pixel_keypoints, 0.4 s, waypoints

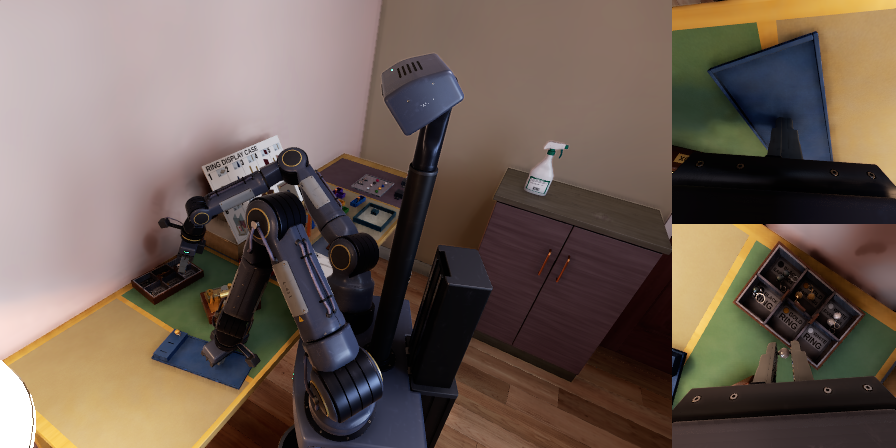R -494 136 1247, -40 78 48, -12 -56 82, 17. L -317 369 1055, -36 64 68, -63 36 -68, 0. Base. Camera 1779, 10 -83 -54

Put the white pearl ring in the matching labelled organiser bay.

R360521546349562552353554545 L391673502381705503387699502 B500500500
